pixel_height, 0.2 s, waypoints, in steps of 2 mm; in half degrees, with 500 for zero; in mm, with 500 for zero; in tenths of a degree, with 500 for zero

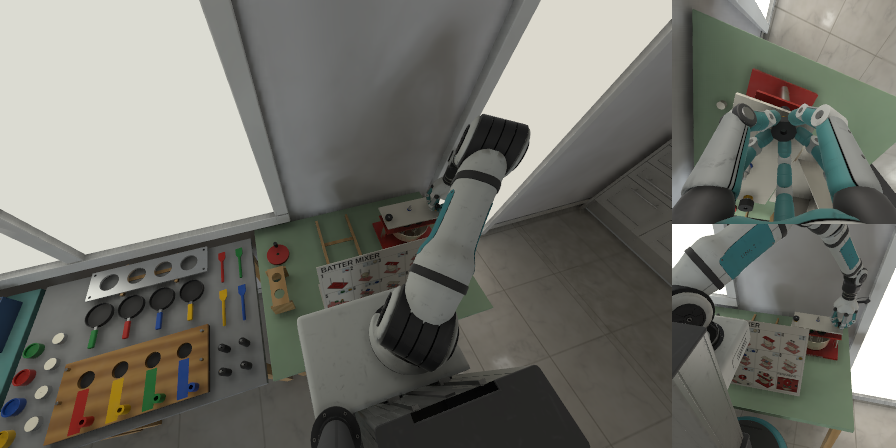R 427 818 645, 0 100 0, -29 0 -96, 25, tips 0 -21 146, 20 -6 146, 13 16 147, -12 17 146, -21 -5 146. Base. Camera 1795, 0 83 56, 100 0 0

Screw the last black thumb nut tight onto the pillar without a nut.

R436204489500498500501t500499500i500500500m501500500r499500500l499500500 B500500500
